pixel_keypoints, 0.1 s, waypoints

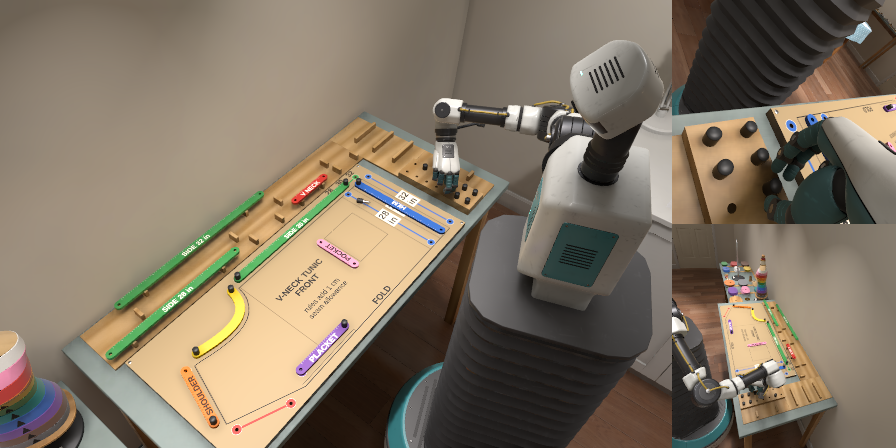R 337 -117 1728, 0 69 72, 1 72 -69, 22, tips 15 28 124, 24 65 125, 6 65 125, -10 40 66, -21 39 60. Base. Camera 1248, 0 -66 -75

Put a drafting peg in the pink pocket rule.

R616398504609438502610449505t500500500i500500500m500500500r500500500l500500500 B500499500
